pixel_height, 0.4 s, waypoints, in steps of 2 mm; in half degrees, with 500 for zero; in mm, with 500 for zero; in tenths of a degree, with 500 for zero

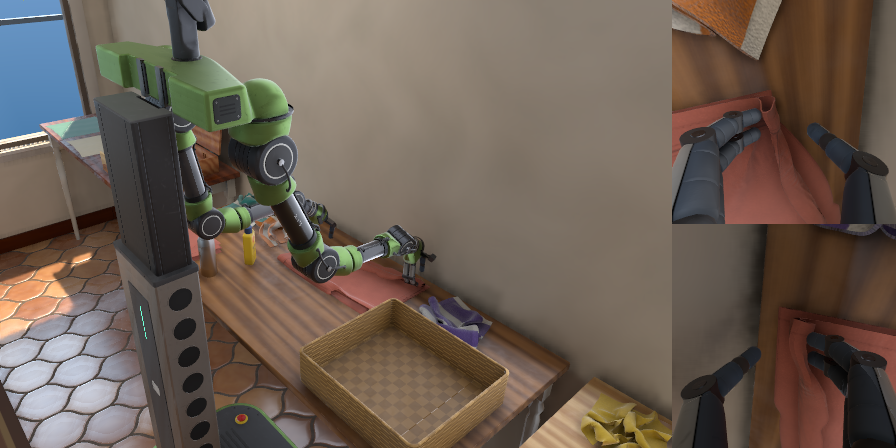R 290 1078 1599, 22 96 19, -54 28 -80, 50, tips 0 -34 146, 12 33 147, -12 33 147. L -40 1078 1837, 20 96 17, 87 -25 41, 50, tips 0 34 145, 12 -33 147, -12 -33 146. Base. Camera 1920, 0 48 88, 100 -1 0

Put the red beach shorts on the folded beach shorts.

R419269428501495497501t500500500i500499499m500501500 L326233428502505500499t500500500i500499499m500500500 B500500500
